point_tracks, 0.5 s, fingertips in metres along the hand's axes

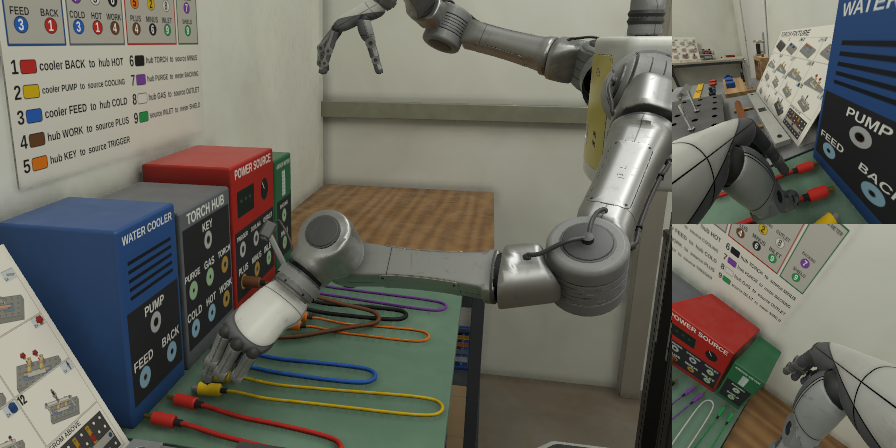R 32 -340 1433, 0 96 27, -97 -6 21, 104, tips 9 -10 133, 25 112 135, 7 113 135, -11 113 131. L -162 199 904, -50 75 43, 37 -27 89, 11, tips 15 -31 134, 16 -70 135, 7 -47 81, -11 -43 72. Base. Camera 507, 0 -96 -27
0: (349.9, 9.1, 1.401)
1: (377.7, 67.2, 1.419)
2: (322.1, 66.7, 1.446)
3 thumb: (0.009, -0.010, 0.133)
4 index: (0.025, 0.112, 0.135)
5 middle: (0.007, 0.113, 0.135)
6 ring: (-0.011, 0.113, 0.131)
10: (256.2, 306.8, 0.852)
11: (222.9, 362.2, 0.918)
12: (210.9, 372.6, 0.890)
13 thumb: (0.015, -0.031, 0.134)
14 index: (0.016, -0.070, 0.135)
15 middle: (0.007, -0.047, 0.081)
16 ring: (-0.011, -0.043, 0.072)
base: (0.000, 0.000, 0.000)

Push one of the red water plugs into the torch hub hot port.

0: (350.2, 9.0, 1.400)
1: (377.9, 67.0, 1.419)
2: (322.3, 66.6, 1.445)
10: (238.2, 313.5, 0.864)
11: (209.3, 369.1, 0.930)
12: (197.3, 379.5, 0.903)
13 thumb: (0.015, -0.032, 0.134)
14 index: (0.016, -0.071, 0.135)
